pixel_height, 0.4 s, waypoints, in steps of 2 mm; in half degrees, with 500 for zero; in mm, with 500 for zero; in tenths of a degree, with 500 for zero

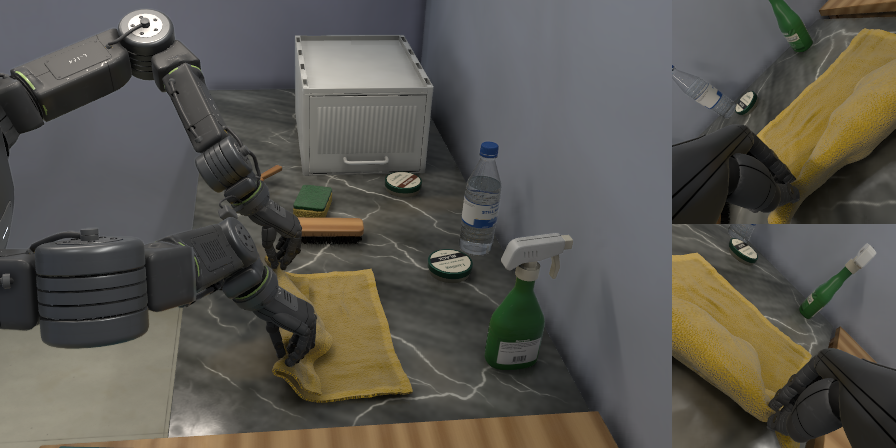R -51 703 809, -7 100 -1, 99 7 12, 1, tips 11 29 105, 18 42 105, 3 43 105, -11 38 103, -23 40 92. L -79 704 1031, -7 100 -1, -99 -7 -12, 0, tips 11 -33 105, 15 -45 106, 4 -43 106, -11 -38 103, -24 -40 91. Base. Camera 1530, 1 52 86, 100 -2 0

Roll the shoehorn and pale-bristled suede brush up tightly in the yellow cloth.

R288348414500500500499t504525489i499487494m501493496r500500500l500500500 L279261414500500500500t503475489i502514494m500506497r500500500l500499500 B500499500
